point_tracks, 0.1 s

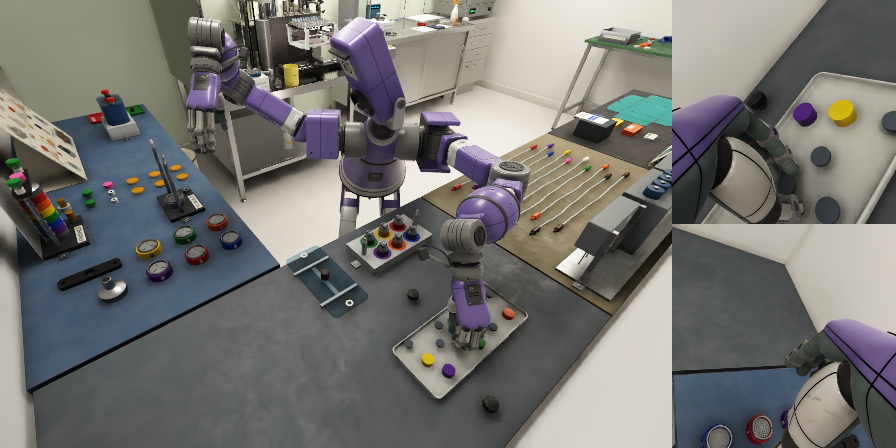R -285 -210 815, -1 77 64, -5 64 -77, 96, tips 15 -12 123, 21 106 124, 4 106 125, -13 107 122. L 259 241 734, -1 77 64, -17 -64 75, 18, tips 15 -30 125, 24 -62 126, 6 -64 125, -10 -40 66. Base. Camera 672, 1 -77 -64
0: (204.4, 83.8, 0.738)
1: (223.6, 125.2, 0.860)
2: (208.0, 146.7, 0.771)
3: (0.015, -0.012, 0.123)
4: (0.021, 0.106, 0.124)
5: (0.004, 0.106, 0.125)
6: (-0.013, 0.107, 0.122)
10: (469.6, 300.0, 0.657)
11: (451.2, 326.9, 0.749)
12: (458.9, 342.4, 0.720)
13: (0.015, -0.030, 0.125)
14: (0.024, -0.062, 0.126)
15: (0.006, -0.064, 0.125)
16: (-0.010, -0.040, 0.066)
base: (0.000, 0.000, 0.000)

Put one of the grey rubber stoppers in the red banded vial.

0: (204.3, 83.8, 0.738)
1: (223.5, 125.2, 0.859)
2: (207.9, 146.7, 0.771)
10: (469.7, 300.2, 0.657)
11: (451.9, 328.3, 0.746)
12: (458.2, 341.1, 0.723)
13: (0.015, -0.035, 0.124)
14: (0.024, -0.059, 0.125)
15: (0.006, -0.062, 0.125)
